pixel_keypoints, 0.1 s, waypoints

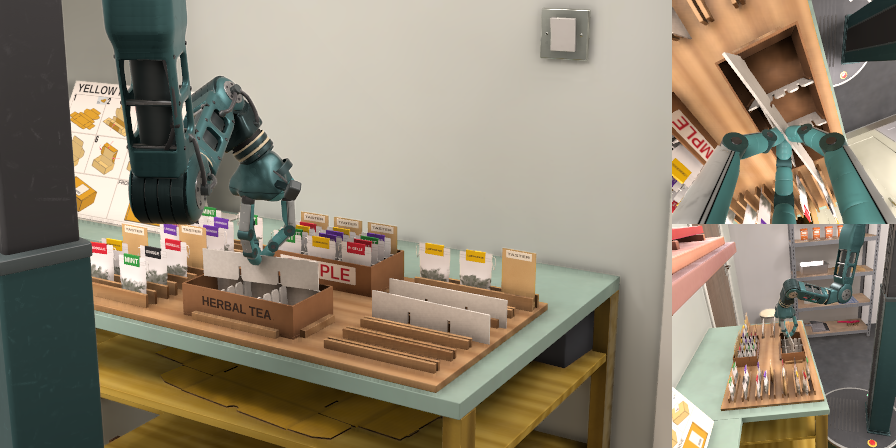R -118 47 1729, -5 97 23, -100 -3 -7, 0, tips 0 -8 151, 9 5 152, -6 3 151. Base. Camera 614, -1 -96 -27

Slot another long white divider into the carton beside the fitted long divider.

R426431500432545501416544501t500511493i481489488m517491488 B500500500
